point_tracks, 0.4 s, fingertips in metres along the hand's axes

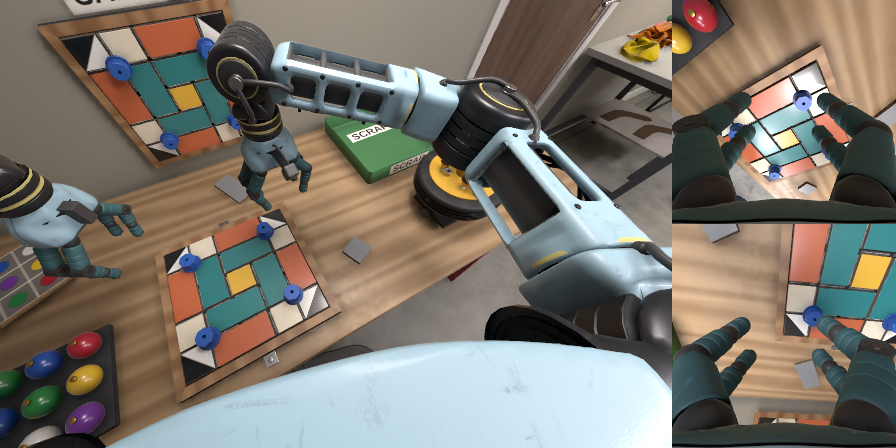R -108 -67 467, 0 54 84, -83 47 -30, 60, tips 18 -39 131, 19 38 131, -19 38 131, -19 -37 131. L -368 43 396, 0 54 84, 2 -84 54, 60, tips 19 38 131, 19 -38 131, -19 -38 131, -19 38 131. Base. Head -14 57. Camera 528, 0 -54 -84
0: (264.3, 136.3, 0.366)
1: (297.7, 179.8, 0.479)
2: (260.5, 197.5, 0.454)
3 thumb: (0.018, -0.039, 0.131)
4 index: (0.019, 0.038, 0.131)
5 middle: (-0.019, 0.038, 0.131)
6 ring: (-0.019, -0.037, 0.131)
10: (36.6, 205.1, 0.296)
11: (124.2, 228.5, 0.418)
12: (98.8, 272.1, 0.375)
13 thumb: (0.019, 0.038, 0.131)
14 index: (0.019, -0.038, 0.131)
15 middle: (-0.019, -0.038, 0.131)
16 ring: (-0.019, 0.038, 0.131)
base: (0.000, 0.000, 0.000)
head: (-0.248, 1.000)

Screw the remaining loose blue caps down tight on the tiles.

done
